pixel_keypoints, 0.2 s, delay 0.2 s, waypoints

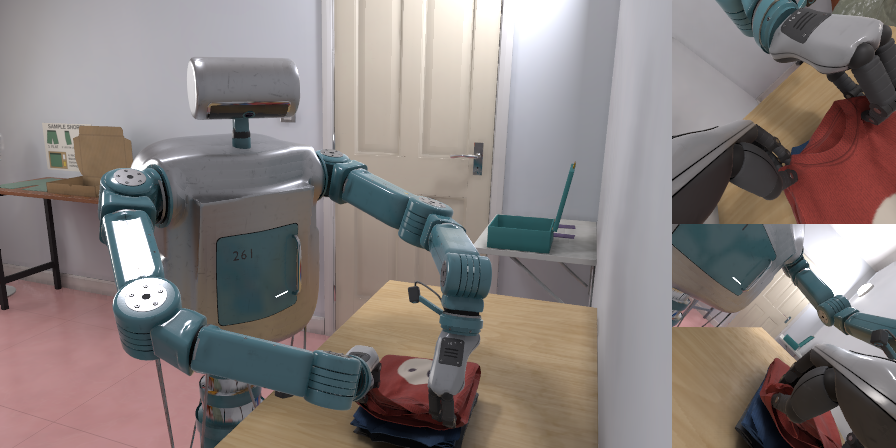R 48 287 969, 17 76 63, 32 -64 69, 0, tips 16 42 122, 19 58 125, 4 56 124. L 175 299 918, 13 84 53, 34 -54 77, 0, tips 17 -41 122, 23 -56 125, 4 -55 124. Base. Camera 580, 0 -97 -24

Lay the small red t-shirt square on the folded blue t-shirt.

R517689500526761502528750498t502522489i501481492m501492496 L606698502609772501607786501t502478490i497517492m500507497 B500500500
